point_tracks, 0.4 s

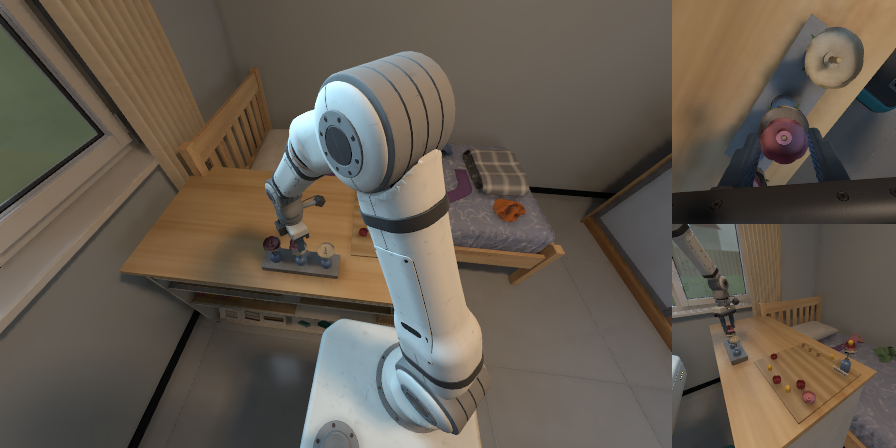R -121 54 720, 0 61 79, 52 68 -52, 46. Base. Camera 757, 0 -61 -79
0: (290.1, 216.1, 0.624)
1: (291.8, 233.0, 0.737)
2: (300.8, 248.1, 0.703)
base: (0.000, 0.000, 0.000)

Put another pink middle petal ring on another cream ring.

0: (291.0, 219.5, 0.636)
1: (291.7, 234.4, 0.752)
2: (302.2, 252.0, 0.711)
